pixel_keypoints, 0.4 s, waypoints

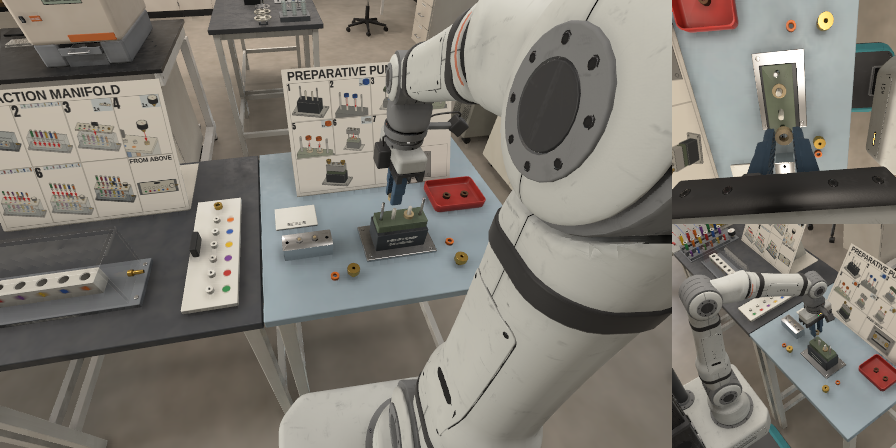R 113 -59 623, 0 67 74, 17 73 -66, 20. Camera 1423, 0 -67 -74

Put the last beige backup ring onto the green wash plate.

R568388537556455528562472536
